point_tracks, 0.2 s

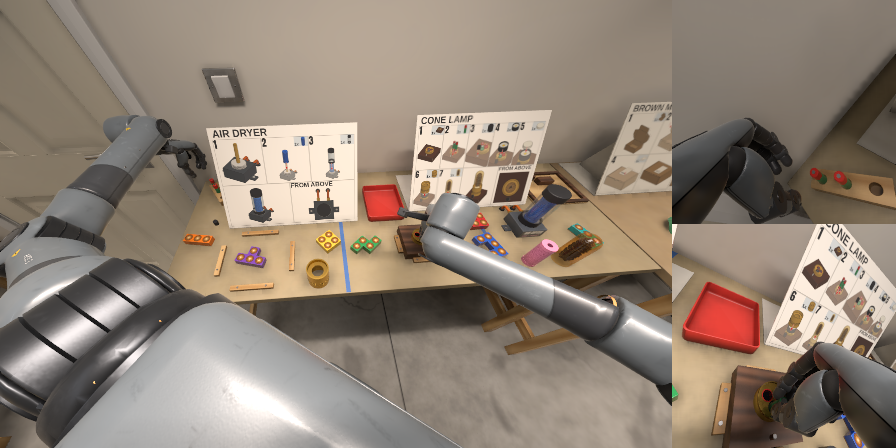R 251 27 638, -1 63 78, 45 -69 57, 4, tips 17 37 123, 24 56 125, 6 58 124, -13 42 57. L -476 -186 767, 0 62 79, -18 77 -61, 30, tips 17 -24 123, 26 -70 125, 6 -70 124, -13 -40 66. Base. Head 28 52. Camera 588, 0 -62 -79
0: (438.7, 202.8, 0.545)
1: (422.3, 235.4, 0.631)
2: (424.2, 229.3, 0.645)
3: (0.017, 0.037, 0.123)
4: (0.024, 0.056, 0.125)
5: (0.006, 0.058, 0.124)
6: (-0.013, 0.042, 0.057)
10: (176.4, 136.2, 0.672)
11: (191.7, 173.2, 0.752)
12: (199.8, 164.1, 0.782)
13: (0.017, -0.024, 0.123)
14: (0.026, -0.070, 0.125)
15: (0.006, -0.070, 0.124)
16: (-0.013, -0.040, 0.066)
base: (0.000, 0.000, 0.000)
head: (0.496, 0.905)

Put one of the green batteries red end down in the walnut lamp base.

0: (438.3, 203.6, 0.547)
1: (422.2, 235.4, 0.635)
2: (423.7, 230.4, 0.646)
3: (0.019, 0.050, 0.119)
4: (0.023, 0.049, 0.122)
5: (0.006, 0.051, 0.120)
6: (-0.013, 0.041, 0.057)
10: (176.4, 136.2, 0.672)
11: (191.7, 173.1, 0.752)
12: (199.8, 164.1, 0.782)
13: (0.017, -0.023, 0.123)
